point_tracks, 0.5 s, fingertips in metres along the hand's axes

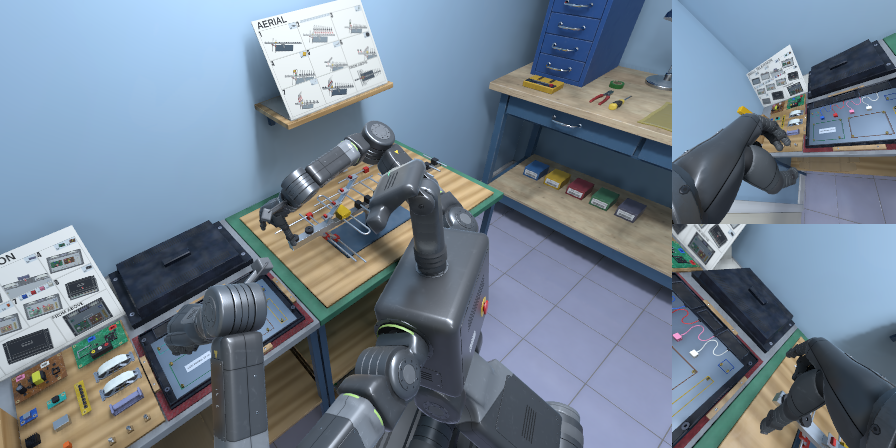R -165 29 1085, 6 75 66, -79 -36 49, 71, tips 15 -12 123, 16 104 124, 6 43 75, -10 40 66, -21 39 60. L -236 219 708, -3 72 69, 92 29 -26, 35, tips 15 -22 124, 23 -72 125, 6 -72 125, -10 -40 66, -21 -39 60. Base. Camera 1739, -6 -75 -66
0: (269.0, 199.4, 1.006)
1: (288.3, 239.4, 1.063)
2: (265.0, 227.2, 1.107)
3 thumb: (0.015, -0.012, 0.123)
4 index: (0.016, 0.104, 0.124)
5 middle: (0.006, 0.043, 0.075)
6 ring: (-0.010, 0.040, 0.066)
7 little: (-0.021, 0.039, 0.060)
10: (191.1, 304.7, 0.625)
11: (218.6, 348.1, 0.701)
12: (193.8, 337.1, 0.715)
13 thumb: (0.015, -0.022, 0.124)
14 index: (0.023, -0.072, 0.125)
15 middle: (0.006, -0.072, 0.125)
16 ring: (-0.010, -0.040, 0.066)
17 little: (-0.021, -0.039, 0.060)
base: (0.000, 0.000, 0.000)

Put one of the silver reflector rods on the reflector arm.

0: (269.5, 193.6, 1.017)
1: (287.0, 232.0, 1.079)
2: (267.1, 223.0, 1.113)
3 thumb: (0.015, 0.002, 0.125)
4 index: (0.015, 0.096, 0.125)
7 little: (-0.021, 0.039, 0.059)
10: (191.0, 304.9, 0.625)
11: (218.6, 348.3, 0.701)
12: (193.7, 337.2, 0.715)
15 middle: (0.006, -0.071, 0.125)
